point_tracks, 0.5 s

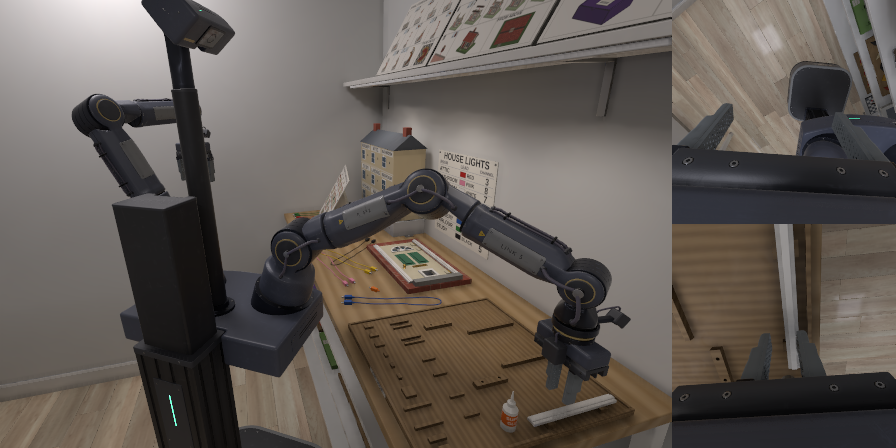R 418 308 676, 3 95 33, 26 31 -92, 27. L -486 -163 1277, 3 95 32, 94 8 -34, 110. Base. Camera 1471, -3 -95 -32
0: (571.5, 334.2, 0.637)
1: (549.5, 379.9, 0.697)
2: (570.4, 398.3, 0.654)
10: (191.3, 141.8, 1.238)
11: (211.9, 177.3, 1.255)
12: (181.9, 175.8, 1.298)
base: (0.000, 0.000, 0.000)

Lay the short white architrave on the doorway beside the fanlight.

0: (575.9, 337.3, 0.627)
1: (553.6, 383.5, 0.687)
2: (575.0, 402.4, 0.644)
10: (191.2, 141.8, 1.239)
11: (211.8, 177.3, 1.255)
12: (181.9, 175.9, 1.299)
